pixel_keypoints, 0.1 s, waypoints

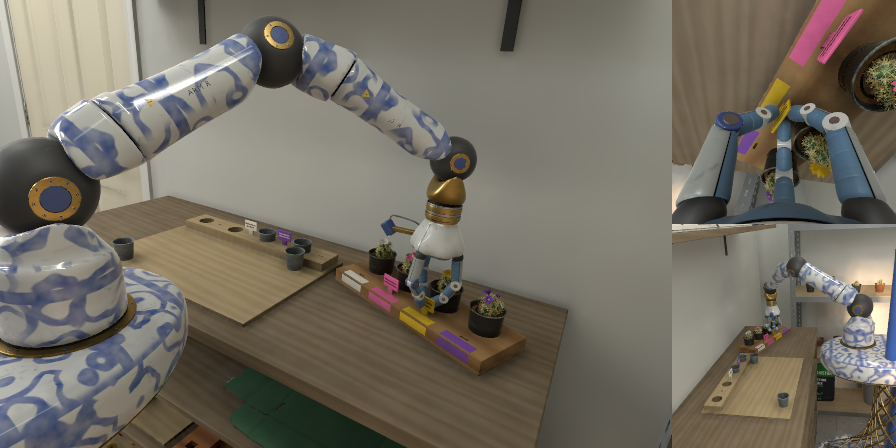R 164 133 778, -10 95 31, 79 -11 60, 11, tips 0 -15 146, 12 7 145, -11 6 146. Base. Camera 435, 5 -94 -33

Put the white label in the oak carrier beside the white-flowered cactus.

R601515499583611498596604502t500500500i501501501m498501500 B501499500
